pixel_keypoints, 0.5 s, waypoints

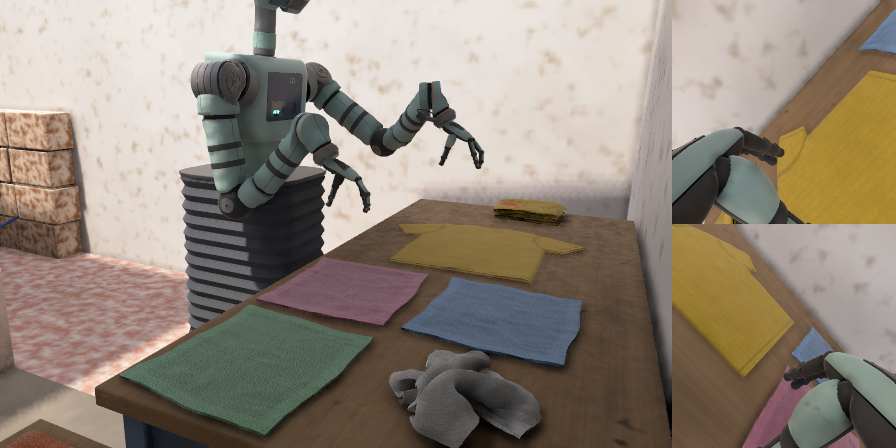R 28 -45 1304, -2 97 25, 90 12 -42, 81, tips 13 -10 103, 18 89 104, 3 90 105. L 336 -163 1473, -2 97 25, -90 -12 42, 81, tips 13 10 103, 18 -89 104, 3 -90 105. Base. Camera 1214, 1 -97 -25

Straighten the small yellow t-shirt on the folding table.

R512444513492512513529520514 L623384513602447513639452513 B500500500
